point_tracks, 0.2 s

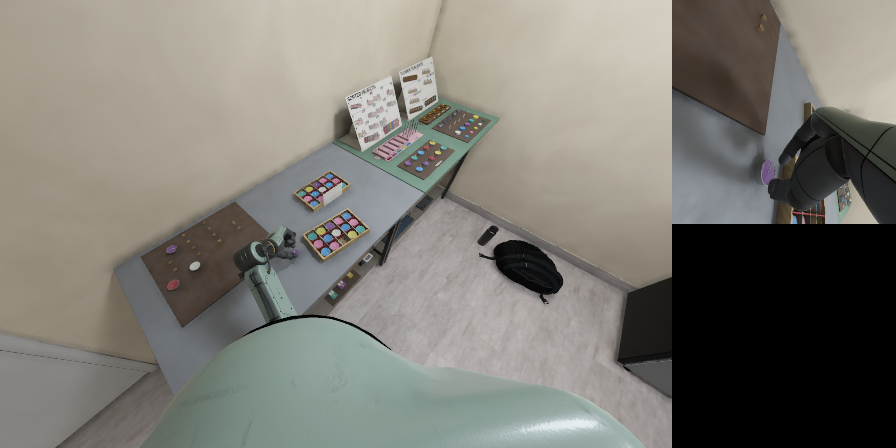R -167 99 865, 51 40 76, -29 -75 59, 12, tips 20 33 148, 21 77 150, 8 52 90, -13 48 80. Base. Head -20 52. Camera 1635, 0 -62 -79
0: (269.1, 237.8, 0.774)
1: (292.5, 252.1, 0.856)
2: (291.1, 245.3, 0.875)
3: (0.020, 0.033, 0.148)
4: (0.021, 0.077, 0.150)
5: (0.008, 0.052, 0.090)
6: (-0.013, 0.048, 0.080)
base: (0.000, 0.000, 0.000)
head: (-0.350, 0.906)

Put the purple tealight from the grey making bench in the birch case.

0: (269.0, 236.4, 0.768)
1: (292.2, 251.2, 0.850)
2: (290.8, 244.3, 0.869)
3: (0.020, 0.034, 0.149)
4: (0.021, 0.078, 0.149)
5: (0.008, 0.053, 0.089)
head: (-0.348, 0.907)
